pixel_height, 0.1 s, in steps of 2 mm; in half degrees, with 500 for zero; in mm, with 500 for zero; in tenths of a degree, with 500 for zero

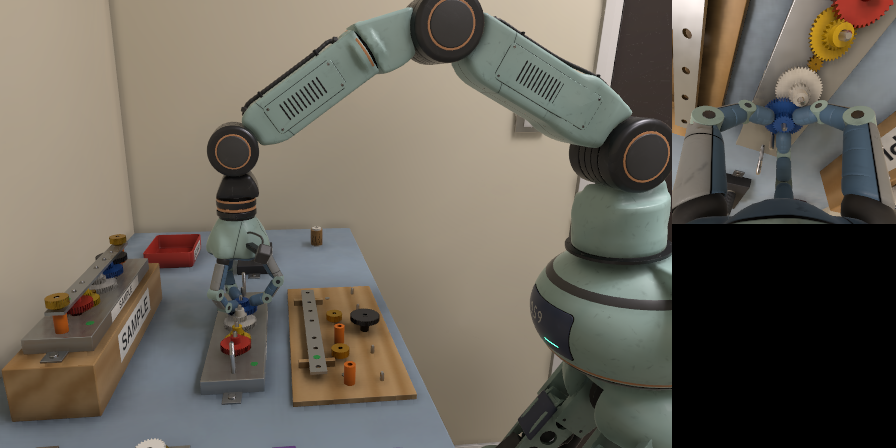R -149 351 728, 0 100 0, -100 0 -6, 23, tips 0 -21 132, 17 9 132, -16 9 132. Base. Camera 1236, 0 28 96, 100 -1 0

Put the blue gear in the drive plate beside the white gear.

R240305443500500500504t500499500i501501500m497501500
